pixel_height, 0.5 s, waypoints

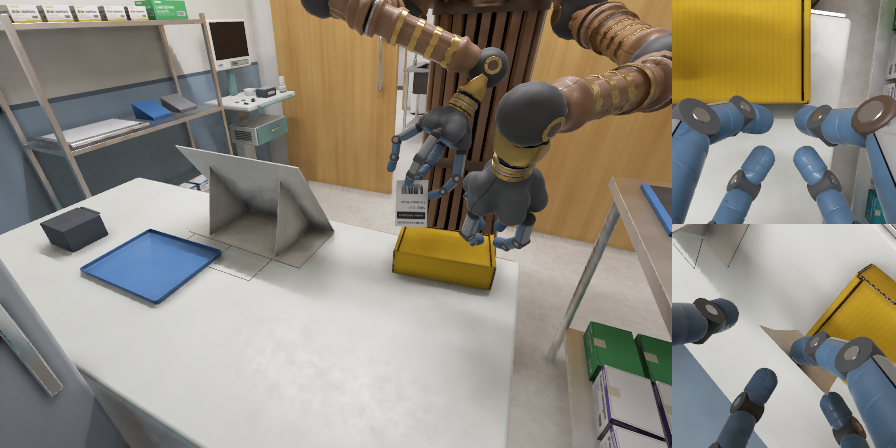R 173 334 751, -54 82 -17, 73 36 -57, 100, tips 0 -60 179, 18 4 181, 0 60 179, -22 1 180. L 292 371 566, 15 90 40, 88 -30 37, 31, tips 0 25 179, 25 0 179, 0 -25 179, -25 0 179. Base. Camera 549, -2 52 86, 100 4 0

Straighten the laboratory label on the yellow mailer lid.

R432189201498505508499t500501500i500500500m500500500r500500500 L489230178500500500499t500500500i500500500m500499500r500500500 B500500500
